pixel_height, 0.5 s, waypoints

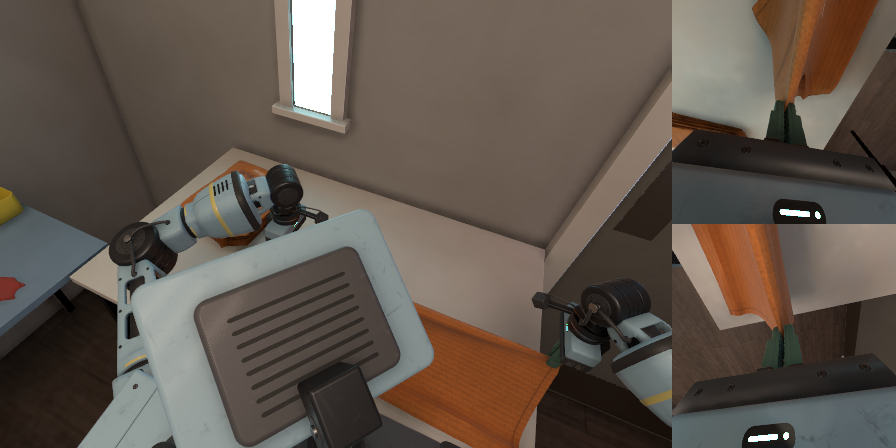R 483 690 334, 0 100 0, 41 0 91, 4. L -83 691 600, 0 100 0, -41 0 -91, 3. Base. Camera 887, 4 70 71, 100 -5 0

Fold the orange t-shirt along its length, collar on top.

R560369228500500500497 L278253225500500501497 B500500500
